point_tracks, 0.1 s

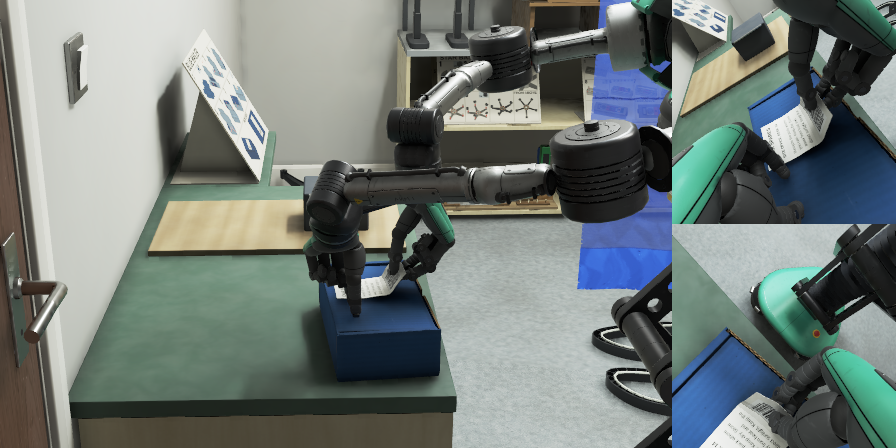R 93 67 1495, -51 84 19, 83 43 35, 0, tips 16 40 123, 24 52 126, 6 49 124, -11 43 55, -22 42 50. L 24 107 1425, 13 93 33, 13 32 -94, 14, tips 15 -26 124, 15 -67 126, 6 -44 74, -10 -40 66, -22 -39 60. Base. Camera 682, -1 -94 -35
0: (442.4, 200.1, 1.472)
1: (393.1, 266.2, 1.491)
2: (404.2, 271.8, 1.498)
3: (0.016, 0.040, 0.123)
4: (0.024, 0.052, 0.126)
5: (0.006, 0.049, 0.124)
6: (-0.011, 0.043, 0.055)
7: (-0.022, 0.042, 0.050)
10: (340.7, 219.5, 1.385)
11: (353.9, 304.7, 1.409)
12: (350.3, 295.2, 1.441)
13: (0.015, -0.026, 0.124)
14: (0.015, -0.067, 0.126)
15: (0.006, -0.044, 0.074)
16: (-0.010, -0.040, 0.066)
17: (-0.022, -0.039, 0.060)
base: (0.000, 0.000, 0.000)

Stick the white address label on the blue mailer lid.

0: (441.0, 200.2, 1.476)
1: (392.1, 266.5, 1.494)
2: (403.1, 272.0, 1.501)
3: (0.016, 0.052, 0.119)
4: (0.023, 0.045, 0.124)
5: (0.005, 0.041, 0.120)
6: (-0.011, 0.044, 0.055)
7: (-0.022, 0.041, 0.051)
10: (338.3, 214.3, 1.386)
11: (352.4, 300.8, 1.404)
12: (348.0, 289.5, 1.444)
13: (0.015, -0.025, 0.124)
14: (0.012, -0.082, 0.127)
15: (0.007, -0.044, 0.075)
16: (-0.010, -0.040, 0.067)
17: (-0.021, -0.038, 0.059)
